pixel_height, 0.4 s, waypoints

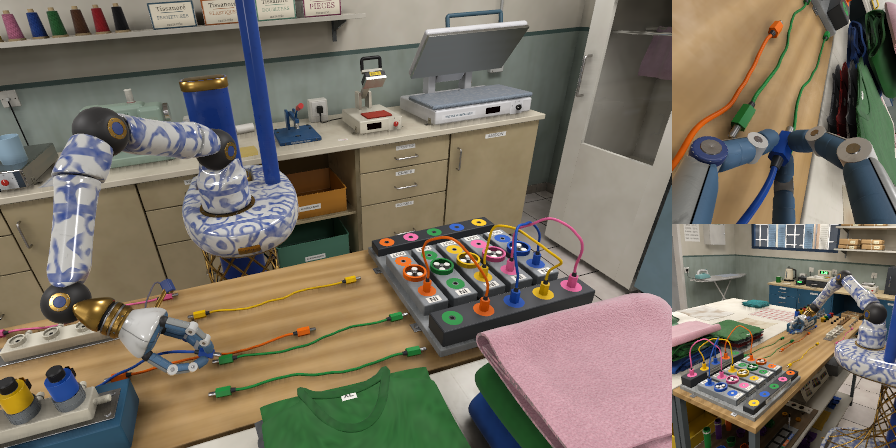R -281 551 534, 85 52 -2, 24 -42 -88, 10, tips 0 -13 145, 10 6 144, -12 6 144. Base. Camera 612, -3 48 88, 100 7 0

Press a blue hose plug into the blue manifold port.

R205351060500500500501t500521487i478486483m524481480 B491560499
